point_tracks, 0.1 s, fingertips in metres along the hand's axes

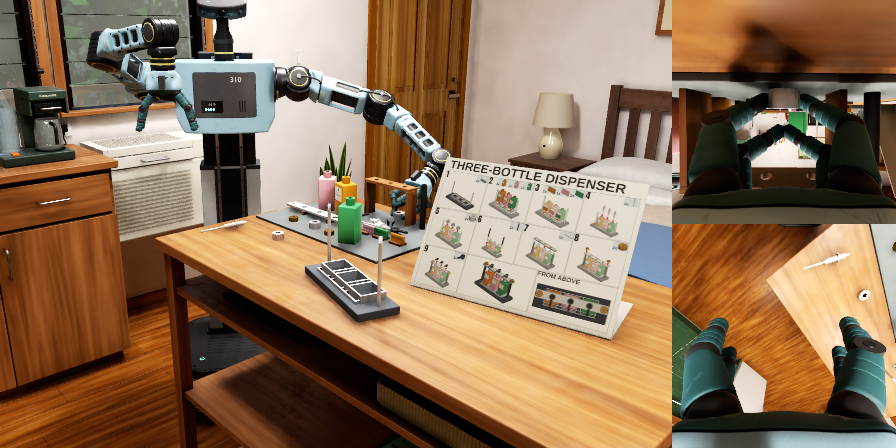R -421 -248 1542, -1 95 31, 99 -3 13, 112, tips 19 -66 131, 19 66 131, -19 66 131, -19 -66 131. L 180 -42 1796, -64 65 -40, 67 23 -71, 25, tips 19 20 130, 19 -20 131, -19 -5 126, -19 5 126. Base. Camera 548, 1 -95 -31
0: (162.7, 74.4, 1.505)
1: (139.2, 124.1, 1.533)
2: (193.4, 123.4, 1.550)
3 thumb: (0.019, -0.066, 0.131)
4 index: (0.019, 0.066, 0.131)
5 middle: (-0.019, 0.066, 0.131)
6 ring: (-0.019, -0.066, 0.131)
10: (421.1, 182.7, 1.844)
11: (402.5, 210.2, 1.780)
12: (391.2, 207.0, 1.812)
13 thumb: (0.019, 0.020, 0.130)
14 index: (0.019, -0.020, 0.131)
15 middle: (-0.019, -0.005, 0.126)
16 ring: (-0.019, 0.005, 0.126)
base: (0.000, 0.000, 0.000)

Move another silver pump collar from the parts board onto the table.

0: (162.8, 74.4, 1.505)
1: (139.2, 124.0, 1.533)
2: (193.4, 123.4, 1.550)
10: (421.7, 180.9, 1.844)
11: (401.2, 207.9, 1.786)
12: (393.6, 205.7, 1.807)
13 thumb: (0.019, -0.002, 0.121)
14 index: (0.019, 0.014, 0.114)
15 middle: (-0.019, 0.011, 0.117)
16 ring: (-0.019, -0.011, 0.116)
